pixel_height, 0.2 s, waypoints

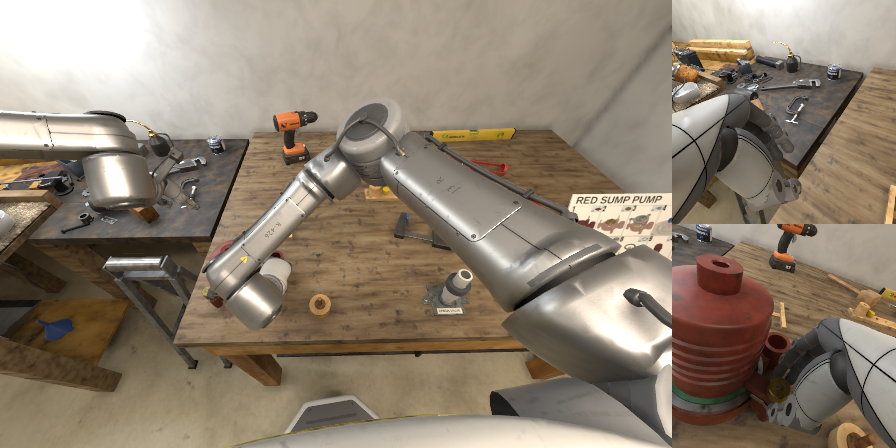R -176 602 306, -25 96 10, 25 -4 97, 31, tips 15 27 134, 25 74 135, 7 74 135, -11 43 71. L -369 428 445, 24 91 35, 83 0 -56, 31, tips 15 -27 134, 25 -75 135, 7 -74 135, -11 -44 71. Base. Camera 689, 0 76 65, 100 0 0

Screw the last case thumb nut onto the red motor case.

R269284088512457496501t500500500i500500500m500500500r500500499 L187200261500500500499t500500500i500500500m500499500r500500500 B500500500
